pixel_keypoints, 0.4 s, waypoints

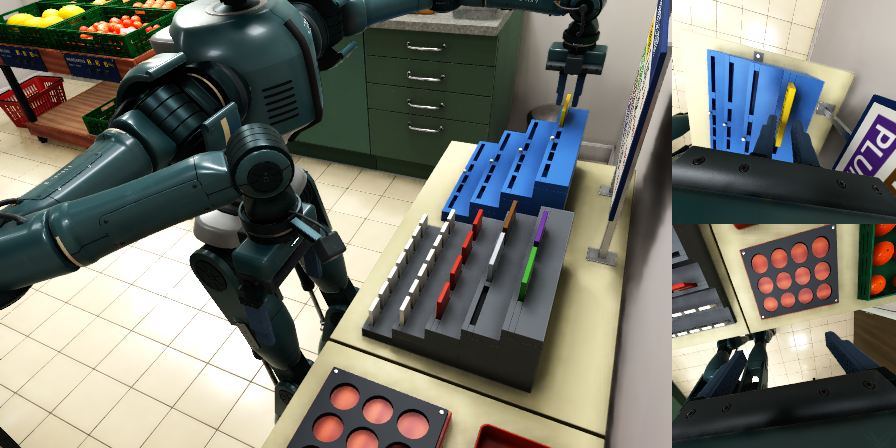R -57 97 642, 10 77 63, -45 60 -66, 110. L 524 -281 1139, 9 77 63, 88 22 -41, 22. Base. Camera 756, -10 -77 -63

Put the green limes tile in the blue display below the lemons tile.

R438504499 L741225429740311434718308435
